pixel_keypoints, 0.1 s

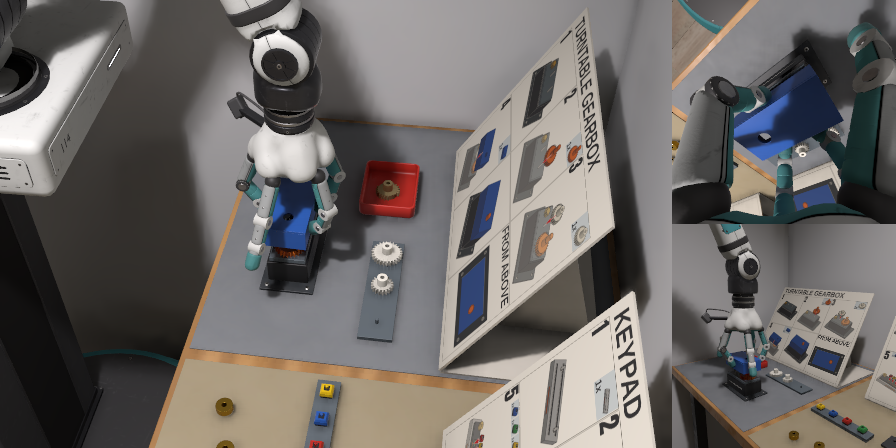R -55 -16 1099, 0 71 70, 99 11 -11, 53, tips 0 -34 146, 89 -29 145, 19 29 146, -19 29 146, -100 -32 140. Camera 835, -2 -72 -69

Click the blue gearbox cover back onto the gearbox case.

R454373501435476500479483502t500535480i500500500m487470484r512473486l500500500
